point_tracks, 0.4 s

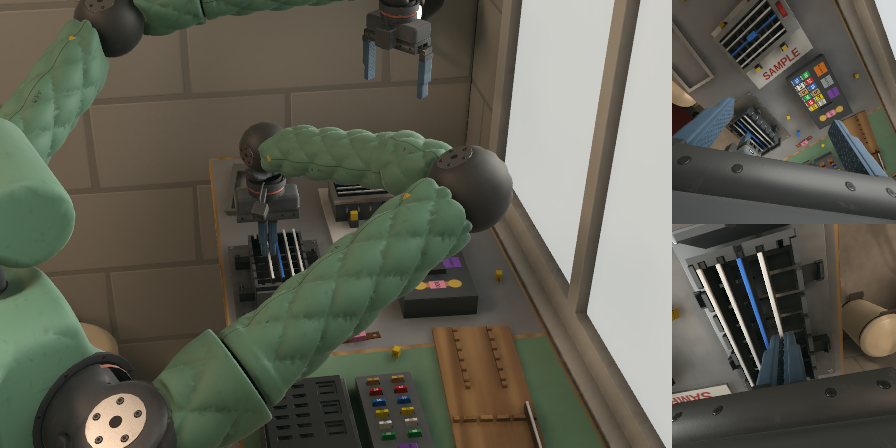R -124 44 1898, -1 84 54, -99 8 -14, 3. L 107 -257 1872, -1 84 53, 75 36 -55, 110. Base. Camera 1127, 1 -84 -54
0: (265.4, 190.7, 1.833)
1: (273.5, 246.7, 1.900)
2: (260.9, 247.7, 1.896)
10: (397.4, 17.0, 1.808)
11: (423.4, 90.9, 1.836)
12: (366.8, 70.4, 1.908)
base: (0.000, 0.000, 0.000)

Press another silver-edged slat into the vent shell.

0: (265.4, 190.9, 1.834)
1: (276.3, 246.7, 1.900)
2: (258.3, 248.2, 1.896)
10: (397.2, 16.9, 1.808)
11: (423.3, 90.8, 1.836)
12: (366.6, 70.4, 1.908)
